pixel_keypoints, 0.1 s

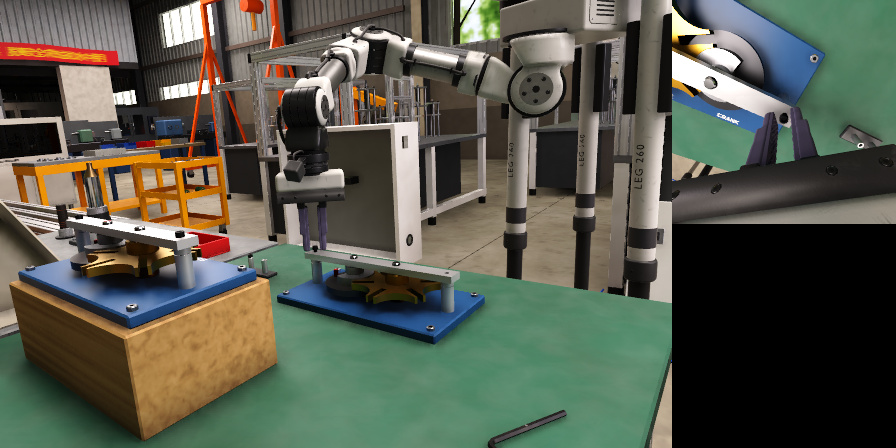R -36 32 820, 6 97 21, -100 6 0, 16. Base. Camera 1091, -7 -97 -22

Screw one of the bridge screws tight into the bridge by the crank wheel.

R473422501487523511468529489 B500500500
